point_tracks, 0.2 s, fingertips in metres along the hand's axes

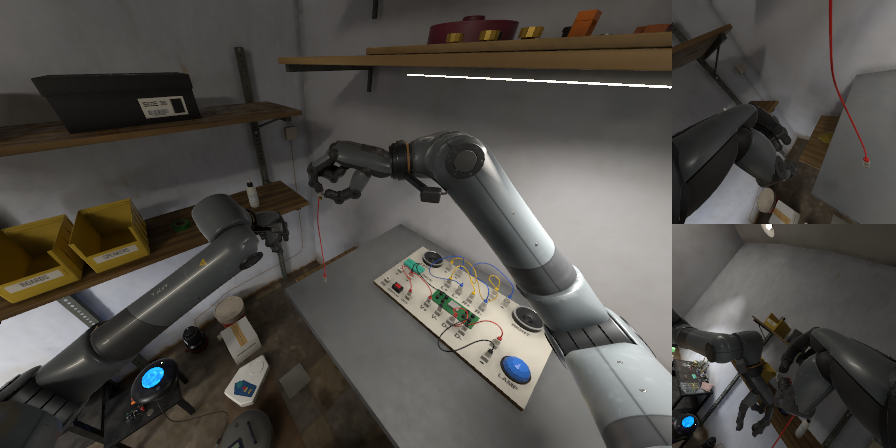R -30 -61 419, -66 54 52, -74 -61 -30, 1, tips 17 33 108, 25 55 110, 6 45 65, -13 42 58. L -148 52 599, 18 70 69, -2 70 -71, 26, tips 17 -25 123, 25 -68 124, 6 -68 124, -13 -41 67. Base. Head 0 36. Camera 1471, 0 -81 -59
0: (366.1, 144.0, 0.356)
1: (323.3, 194.1, 0.422)
2: (315.0, 186.9, 0.416)
3 thumb: (0.017, 0.033, 0.108)
4 index: (0.025, 0.055, 0.110)
5 middle: (0.006, 0.045, 0.065)
6 ring: (-0.013, 0.042, 0.058)
10: (261.3, 208.9, 0.516)
11: (278.0, 249.2, 0.582)
12: (281.4, 235.9, 0.615)
13 thumb: (0.017, -0.025, 0.123)
14 index: (0.025, -0.068, 0.124)
15 middle: (0.006, -0.068, 0.124)
16 ring: (-0.013, -0.041, 0.067)
base: (0.000, 0.000, 0.000)
head: (0.002, 0.629)

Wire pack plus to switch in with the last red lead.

0: (365.0, 143.6, 0.355)
1: (322.3, 193.7, 0.421)
2: (314.0, 186.5, 0.415)
3 thumb: (0.018, 0.037, 0.106)
4 index: (0.025, 0.050, 0.107)
6 ring: (-0.013, 0.041, 0.059)
10: (260.3, 217.6, 0.528)
11: (280.7, 255.3, 0.594)
12: (285.1, 241.0, 0.626)
13 thumb: (0.017, -0.024, 0.123)
14 index: (0.025, -0.069, 0.124)
15 middle: (0.006, -0.070, 0.124)
